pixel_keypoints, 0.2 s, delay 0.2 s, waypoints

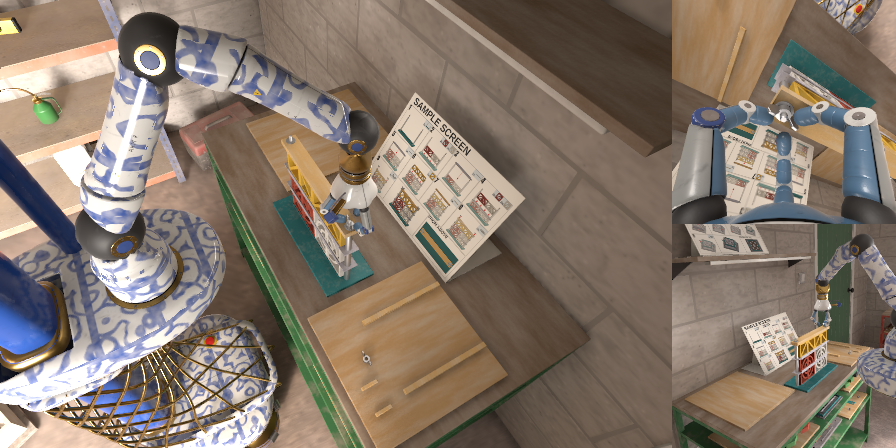R 35 -6 922, -1 59 81, -49 -70 51, 26, tips 0 -21 133, 18 11 132, -18 10 133. Base. Camera 992, 0 -58 -81

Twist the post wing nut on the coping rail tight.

R519442497517512493517483501t500500500i500500501m500499500 B500501500
